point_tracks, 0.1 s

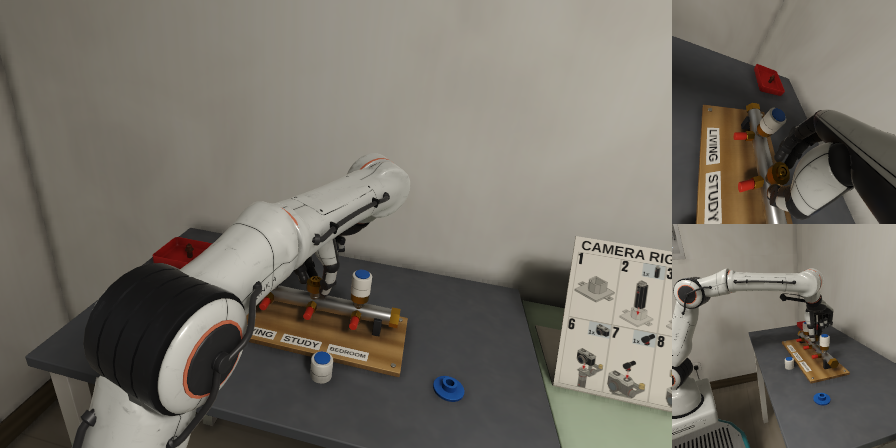R -41 118 873, -5 89 46, -58 -40 71, 37, tips 21 37 177, 34 95 178, 9 95 178, -14 58 93, -31 57 83. Base. Camera 595, 8 -89 -44
0: (316.8, 228.7, 0.818)
1: (322.9, 286.5, 0.853)
2: (307.8, 272.9, 0.894)
3: (0.021, 0.037, 0.177)
4: (0.034, 0.095, 0.178)
5: (0.009, 0.095, 0.178)
6: (-0.014, 0.058, 0.093)
7: (-0.031, 0.057, 0.083)
base: (0.000, 0.000, 0.000)

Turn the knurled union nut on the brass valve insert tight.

0: (317.5, 228.8, 0.821)
1: (326.1, 284.9, 0.860)
2: (304.4, 274.8, 0.888)
7: (-0.030, 0.056, 0.084)
